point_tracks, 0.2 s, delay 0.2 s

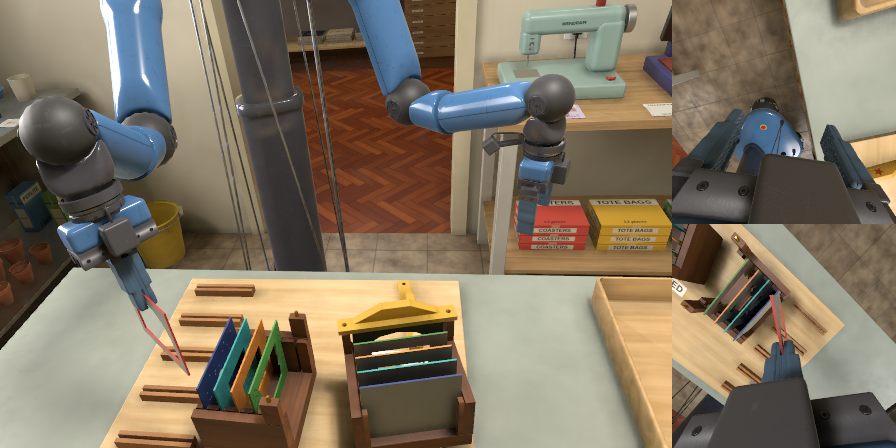R -248 94 645, 26 88 40, -71 45 -54, 2. L 370 -21 940, 11 82 57, -55 52 -65, 94. Base. Camera 675, -11 -82 -57
0: (99.7, 213.0, 0.597)
1: (149.2, 291.6, 0.651)
2: (133.6, 300.6, 0.639)
10: (540.8, 154.2, 0.872)
11: (523.5, 227.8, 0.903)
12: (541.6, 196.7, 0.977)
base: (0.000, 0.000, 0.000)

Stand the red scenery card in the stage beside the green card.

0: (136.8, 196.2, 0.580)
1: (179.1, 282.6, 0.627)
2: (163.2, 288.7, 0.621)
10: (540.8, 154.2, 0.872)
11: (523.5, 227.8, 0.903)
12: (541.5, 196.8, 0.977)
